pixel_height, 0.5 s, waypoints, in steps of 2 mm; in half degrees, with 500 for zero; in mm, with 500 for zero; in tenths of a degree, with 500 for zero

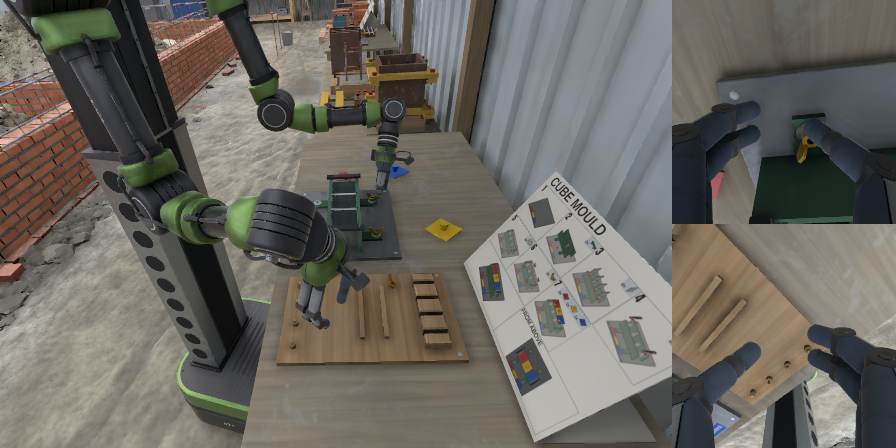R -36 487 405, 0 100 0, -65 0 -76, 39, tips 0 -29 145, 12 28 147, -12 28 146. L 109 602 967, -10 99 2, -22 0 -97, 37, tips 0 26 144, 12 -28 146, -12 -28 146. Base. Camera 1500, -3 60 80, 100 6 0

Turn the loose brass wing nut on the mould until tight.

R330306507500500500499t500500500i500501500m500500500 L366189449500500500504t500504501i500500500m500501500 B500500500
